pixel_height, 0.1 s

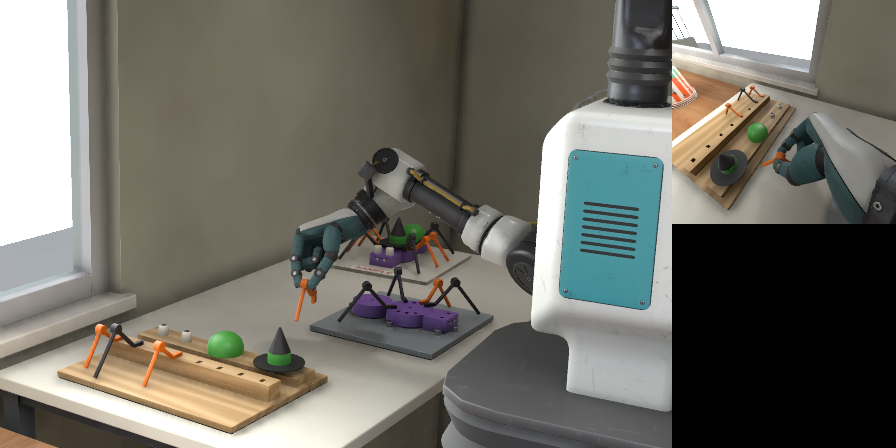R -30 533 1737, -23 81 -54, -92 -1 39, 1, tips 15 36 124, 16 58 126, 7 45 62, -10 42 56, -22 41 51. Base. Camera 663, 1 24 97, 100 -3 0

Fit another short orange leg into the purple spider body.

R340275130499495500499t502512497i502488496m500500500r500500500l500500500 B500500500
